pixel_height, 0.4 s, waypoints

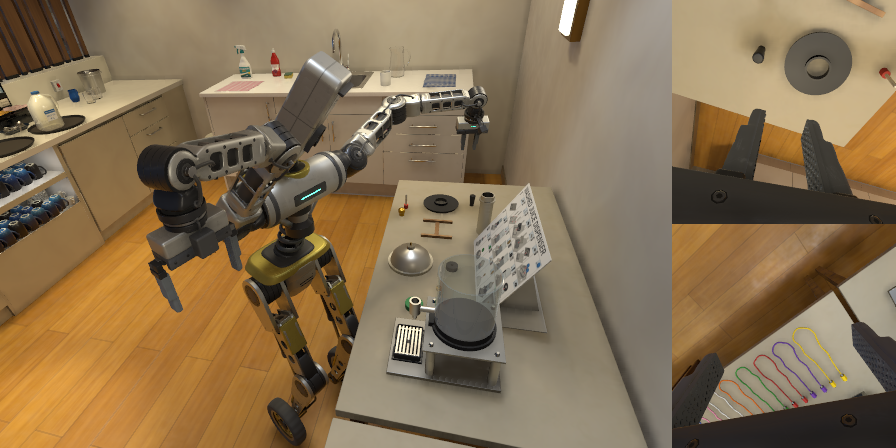R -249 426 496, 0 100 0, 63 0 77, 110. L 465 634 1446, 3 97 24, -99 0 11, 32. Base. Camera 941, -4 55 83, 100 8 0

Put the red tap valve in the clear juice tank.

R206281515 L428159236507454501500 B500500500
